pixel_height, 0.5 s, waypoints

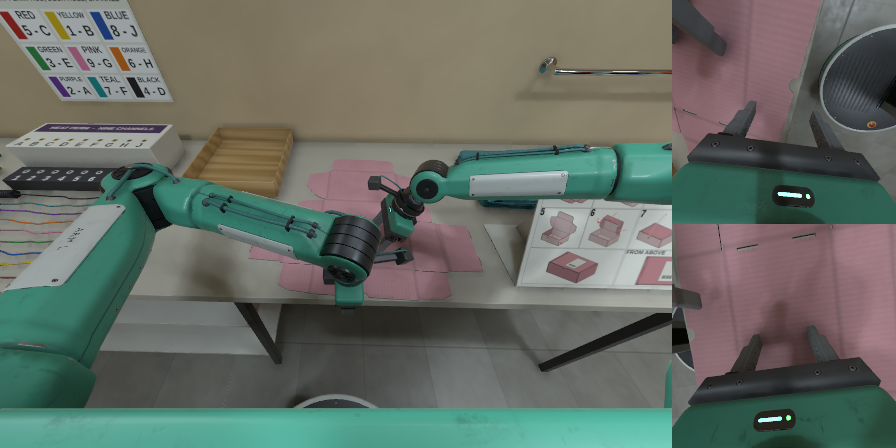R 96 491 403, -45 89 2, 3 0 100, 69. L 24 477 257, 1 97 23, -2 23 -97, 80. Base. Head 0 47. Camera 509, 0 73 68, 100 0 0

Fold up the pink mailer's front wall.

R373250005499499499502 L346287033 B500500500
